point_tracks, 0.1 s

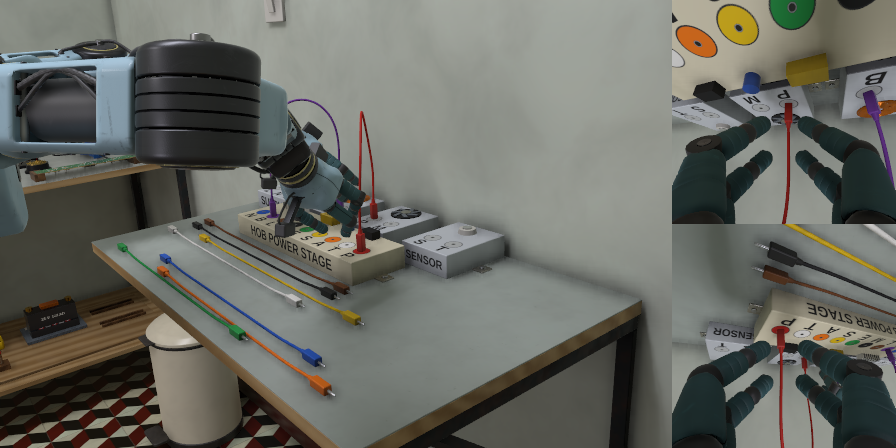R 2 -9 962, 38 47 80, -86 -13 49, 24, tips 18 -19 131, 19 20 131, -19 19 131, -19 -18 130. L 14 -69 1152, 74 56 38, -27 -26 93, 23, tips 19 20 131, 19 -20 131, -19 -19 131, -19 19 131. Base. Camera 1199, -7 -95 -30
0: (302.5, 175.0, 0.866)
1: (349.0, 218.8, 0.951)
2: (323.8, 215.3, 0.973)
3: (0.018, -0.019, 0.131)
4: (0.019, 0.020, 0.131)
5: (-0.019, 0.019, 0.131)
6: (-0.019, -0.018, 0.130)
10: (291.8, 144.0, 1.107)
11: (339.4, 182.1, 1.173)
12: (346.3, 187.0, 1.132)
13: (0.019, 0.020, 0.131)
14: (0.019, -0.020, 0.131)
15: (-0.019, -0.019, 0.131)
16: (-0.019, 0.019, 0.131)
base: (0.000, 0.000, 0.000)

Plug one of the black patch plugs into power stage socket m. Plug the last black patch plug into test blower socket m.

0: (299.6, 161.4, 0.846)
1: (339.2, 213.4, 0.933)
2: (311.6, 211.9, 0.949)
3: (0.019, -0.019, 0.130)
6: (-0.019, -0.019, 0.131)
10: (285.4, 130.5, 1.106)
11: (331.3, 176.4, 1.161)
12: (333.8, 182.0, 1.119)
13: (0.019, 0.019, 0.131)
15: (-0.019, -0.019, 0.130)
16: (-0.019, 0.020, 0.131)
